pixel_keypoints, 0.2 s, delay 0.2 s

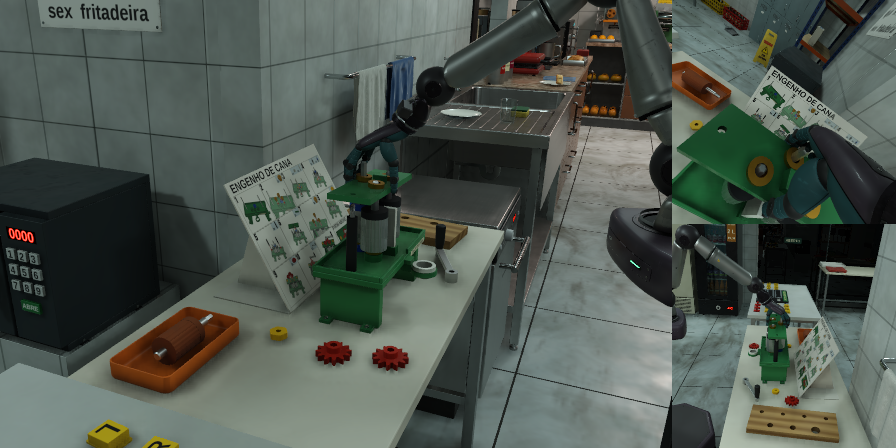R 75 -83 1329, -4 96 28, -92 -15 37, 84, tips 15 0 125, 21 98 125, 4 99 126, -12 99 122, -28 94 108. Base. Camera 1380, 1 -94 -34

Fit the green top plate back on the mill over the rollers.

R538353498555443502516436497t501548493i500472501m500485500r500492501l500500500 B500500500
